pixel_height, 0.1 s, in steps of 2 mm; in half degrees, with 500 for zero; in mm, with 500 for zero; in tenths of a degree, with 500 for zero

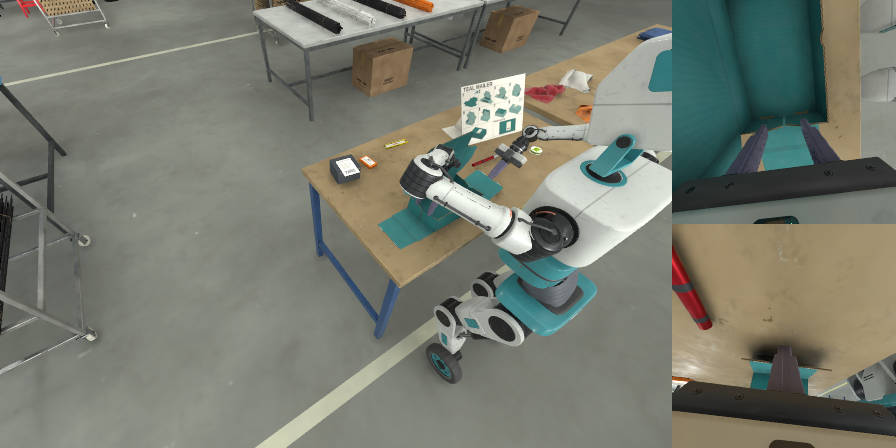R 725 924 1014, -55 77 -33, 52 0 -86, 0. L 357 853 780, 0 100 0, 52 0 -85, 61. Base. Camera 1721, -1 78 63, 100 1 0

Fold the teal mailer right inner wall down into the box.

R486179399 L423207430499500500498 B500500500
